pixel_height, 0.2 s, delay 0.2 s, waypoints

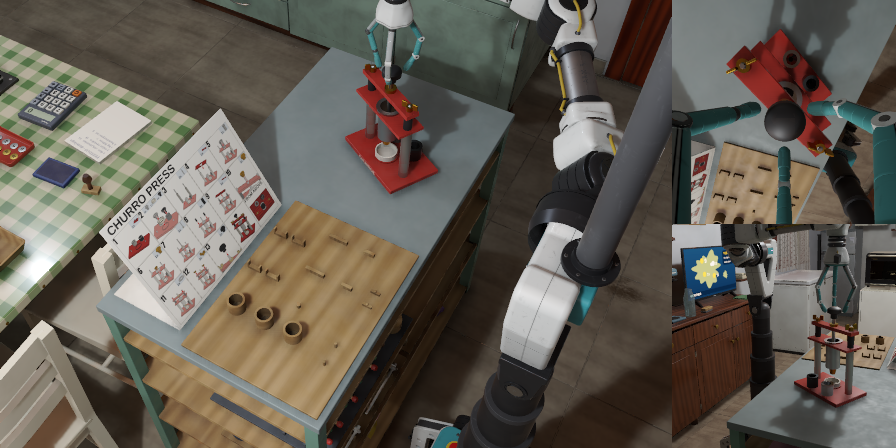R 127 1155 1376, 1 100 1, 75 0 -66, 60, tips 0 -36 200, 32 18 199, -31 18 199. Base. Camera 1461, 0 78 62, 100 0 0

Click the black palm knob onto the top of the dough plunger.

R399054358500500500499t500501500i500500500m500501500 B500500500
